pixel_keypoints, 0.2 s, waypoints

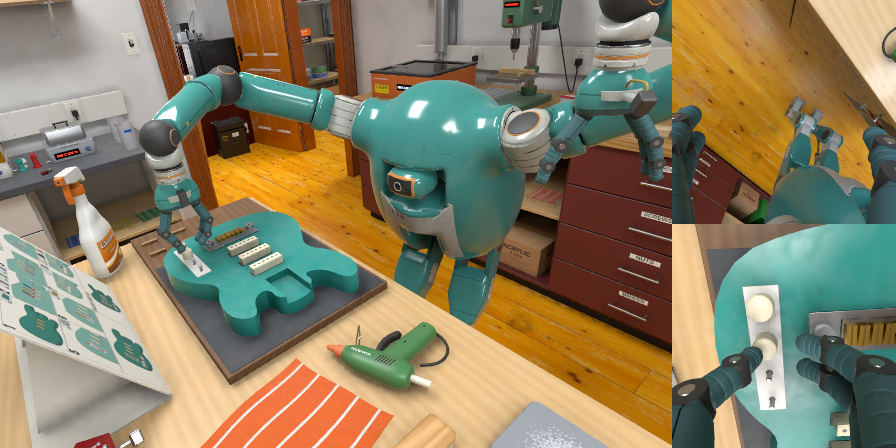R -321 36 913, 10 87 49, 78 -37 51, 27, tips 0 -27 148, 12 18 146, -12 18 146. L 386 -78 608, 11 87 47, -99 3 16, 126, tips 0 75 145, 12 -74 147, -12 -74 147. Base. Camera 1397, -11 -87 -48

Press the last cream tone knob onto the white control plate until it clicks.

R340450500347528502365518498t500506497i500500500 L775296500 B500500500
